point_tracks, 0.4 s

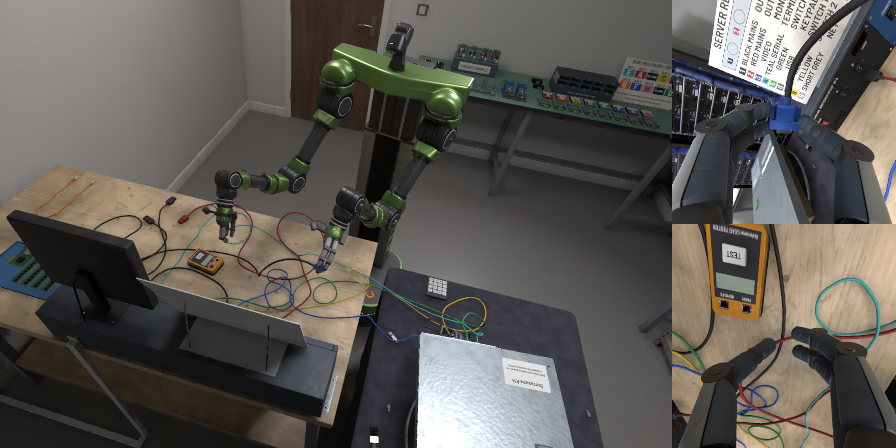R -424 48 1516, -10 73 68, 12 -66 74, 17, tips 0 -18 146, 12 17 146, -12 16 147. L -47 133 1212, -33 81 -48, -29 39 87, 26, tips 0 23 145, 12 -21 146, -12 -20 146. Base. Camera 2107, 8 -70 -70
0: (223.5, 212.3, 1.435)
1: (224.8, 238.7, 1.502)
2: (227.9, 232.1, 1.530)
3: (0.000, -0.018, 0.146)
4: (0.012, 0.017, 0.146)
5: (-0.012, 0.016, 0.147)
10: (332.8, 233.8, 1.270)
11: (318.1, 267.8, 1.233)
12: (322.0, 263.3, 1.192)
13: (0.000, 0.023, 0.145)
14: (0.012, -0.021, 0.146)
15: (-0.012, -0.020, 0.146)
base: (0.000, 0.000, 0.000)

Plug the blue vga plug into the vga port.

0: (222.1, 221.3, 1.456)
1: (223.8, 246.1, 1.528)
2: (227.6, 239.3, 1.554)
10: (332.9, 233.6, 1.270)
11: (318.8, 266.9, 1.226)
12: (321.4, 263.9, 1.199)
13: (0.000, -0.007, 0.131)
14: (0.012, 0.003, 0.136)
15: (-0.012, 0.003, 0.137)
